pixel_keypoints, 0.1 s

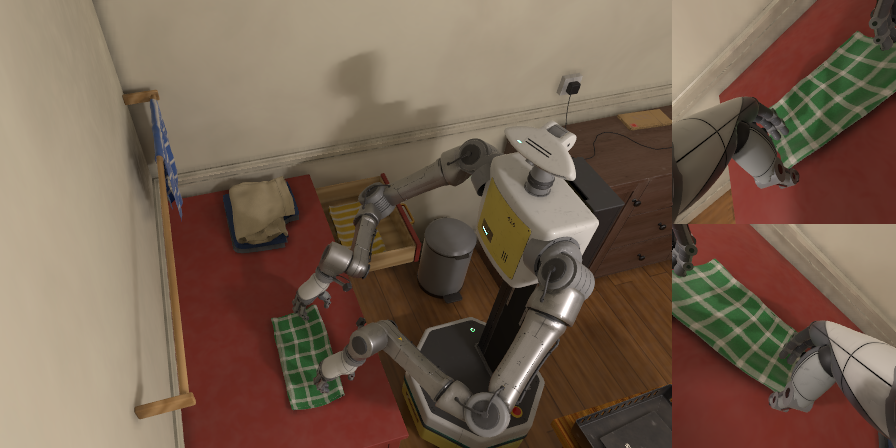R -64 279 1729, 14 63 77, -92 38 -14, 58, tips 12 14 134, 25 88 135, 6 88 135, -11 89 131. L 5 453 1571, 15 65 74, 97 -23 1, 59, tips 12 -13 134, 25 -88 135, 6 -89 135, -11 -89 131. Base. Camera 2328, 0 -68 -74

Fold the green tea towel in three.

R473599503491620503466636502t500500500m500500500r500500500 L495701502515724502486734502t500500500i500500500m500500500r500500500
